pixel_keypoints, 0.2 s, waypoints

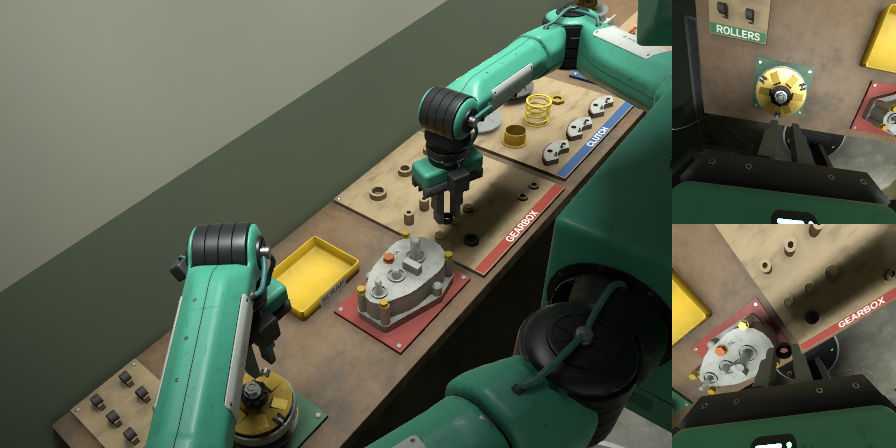R 197 -20 1127, 11 73 67, 91 -35 23, 22. L -104 186 864, 10 73 67, 66 -55 51, 19. Base. Camera 880, -10 -73 -67

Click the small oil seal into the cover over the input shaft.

R588417469582505471596494471 L406618500 B500500500
